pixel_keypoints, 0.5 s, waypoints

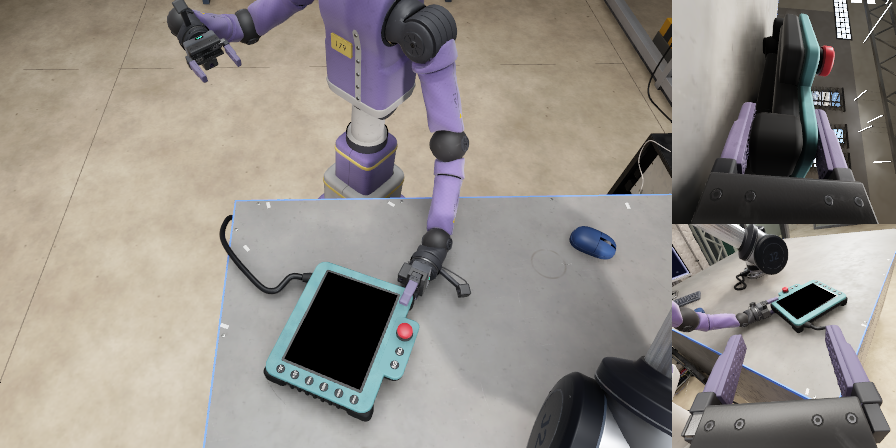R -240 -322 992, 57 71 -42, -82 51 -26, 68. L 142 169 998, -48 72 -50, -6 -59 -80, 46. Camera 952, 0 -58 -81

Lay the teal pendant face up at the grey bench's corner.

R358219500402253500365280500 L573502291537587336553600332
